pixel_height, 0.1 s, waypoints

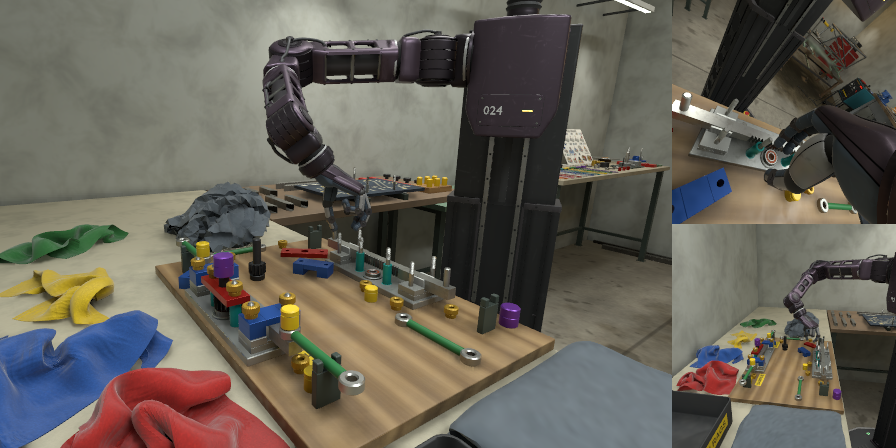R 22 193 745, 3 100 1, 97 -3 23, 26, tips 13 20 105, 20 59 106, 5 59 105, -8 34 55, -18 33 50. Base. Camera 319, 1 25 97, 100 -3 0

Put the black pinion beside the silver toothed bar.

R278217137500579502500t500500500i500501500m500500500r500500500l500500500 B500500500
